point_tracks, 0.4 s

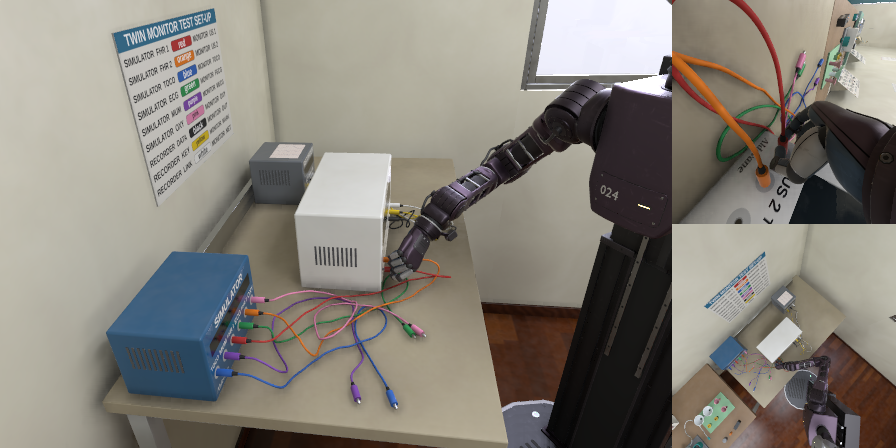R 122 107 1054, -71 47 53, -13 65 -75, 3, tips 16 28 90, 16 49 91, 6 38 53, -8 37 46, -18 35 43. Base. Camera 666, -4 -87 -49
0: (431.0, 246.8, 0.990)
1: (388.2, 266.1, 1.062)
2: (387.8, 273.4, 1.045)
3: (0.016, 0.028, 0.090)
4: (0.016, 0.049, 0.091)
5: (0.006, 0.038, 0.053)
6: (-0.008, 0.037, 0.046)
7: (-0.018, 0.035, 0.043)
base: (0.000, 0.000, 0.000)

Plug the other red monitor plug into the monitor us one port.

0: (428.0, 250.5, 0.984)
1: (385.4, 265.0, 1.063)
2: (385.0, 272.3, 1.051)
3: (0.017, 0.046, 0.079)
4: (0.019, 0.031, 0.080)
5: (0.006, 0.038, 0.052)
6: (-0.008, 0.036, 0.047)
